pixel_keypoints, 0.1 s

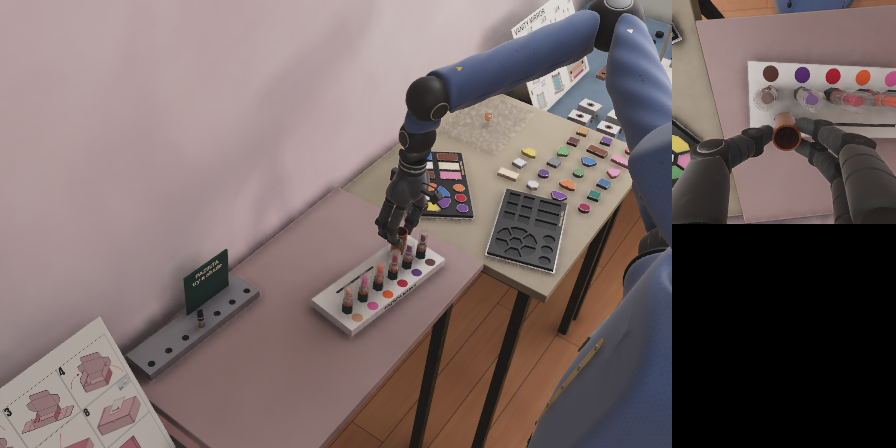R 149 18 1696, -7 76 64, -72 41 -57, 25, tips 0 -24 177, 15 24 178, -15 23 178. Camera 1211, 4 -75 -66

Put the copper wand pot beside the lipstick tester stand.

R571451502568509500559517505t500514495i500489497m500489496
